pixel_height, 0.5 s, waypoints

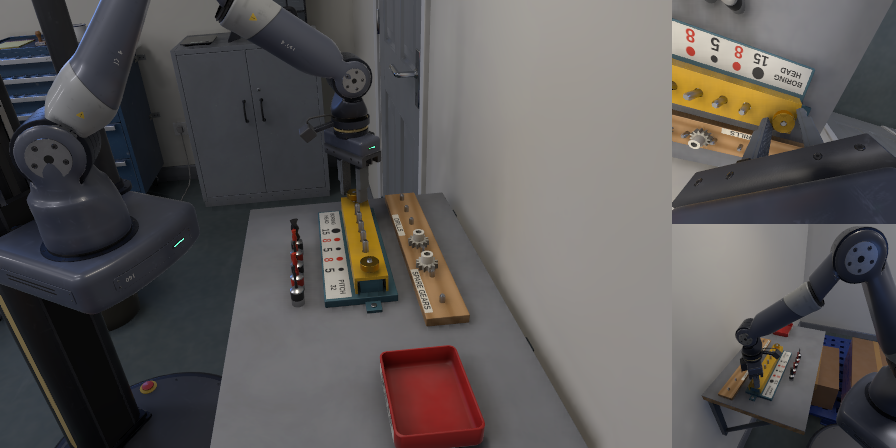R 6 436 875, -1 100 0, -62 0 78, 38. Base. Camera 502, -3 50 87, 100 7 0

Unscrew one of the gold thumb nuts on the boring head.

R353191066499627499500 B500500500
